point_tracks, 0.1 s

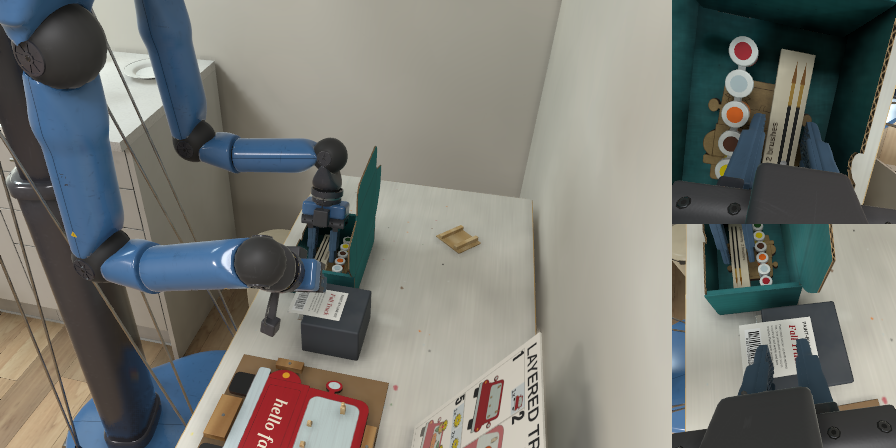R -42 107 1059, 30 23 93, 95 0 -31, 24. L -30 67 1317, -8 95 32, -97 -15 20, 36. Base. Camera 853, 0 -81 -59
0: (286.4, 272.2, 0.948)
1: (299.9, 282.2, 1.066)
2: (323.2, 283.1, 1.052)
10: (325.4, 201.4, 1.279)
11: (309.5, 251.0, 1.322)
12: (333.7, 254.9, 1.311)
base: (0.000, 0.000, 0.000)

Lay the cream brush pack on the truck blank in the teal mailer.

0: (286.5, 272.3, 0.948)
1: (300.0, 282.3, 1.066)
2: (323.3, 283.1, 1.052)
10: (325.4, 201.7, 1.279)
11: (307.8, 251.0, 1.324)
12: (335.5, 255.4, 1.311)
